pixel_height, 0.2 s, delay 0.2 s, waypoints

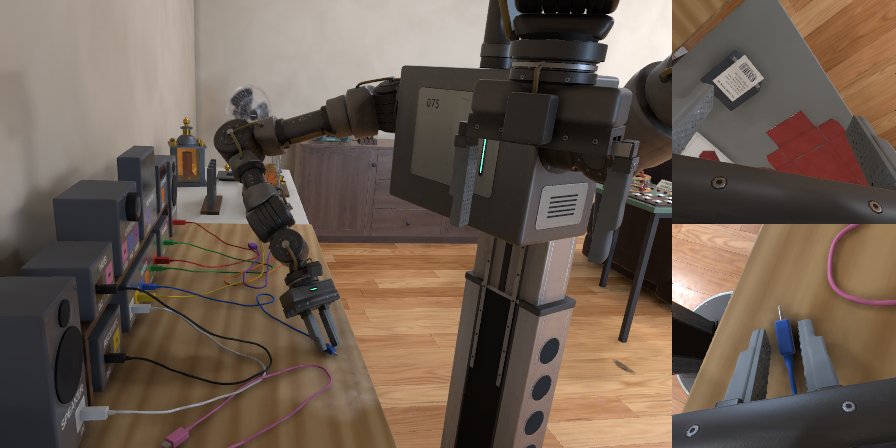R 16 516 879, 43 74 -51, -77 1 -64, 25. L 171 120 412, 0 100 0, 77 0 -64, 110. Base. Camera 534, 2 29 96, 100 -6 0

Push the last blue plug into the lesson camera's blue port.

R327342017500502500475 L523227414500501500500 B500500500
